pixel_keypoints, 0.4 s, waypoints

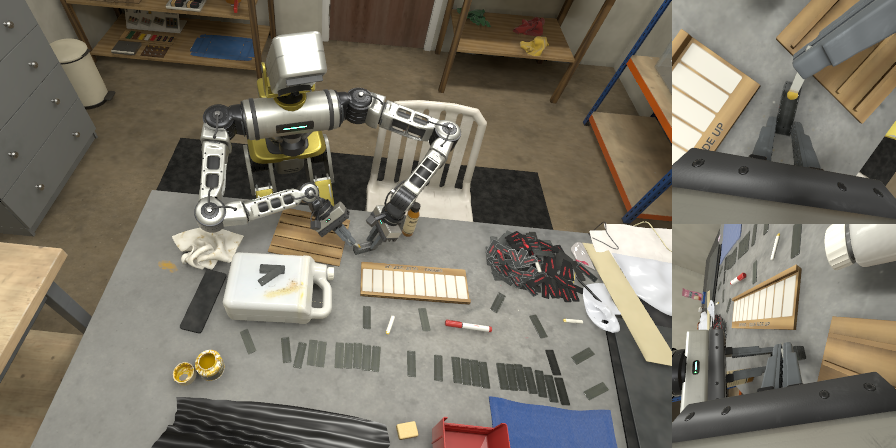R 47 55 1301, 64 72 26, -76 56 33, 1. L 120 59 1340, -37 63 68, -32 -77 54, 23. Base. Camera 1848, 4 -59 -81

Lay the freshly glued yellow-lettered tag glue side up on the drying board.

R483487497509527499506529497 L552490500534522496537529505 B500500500
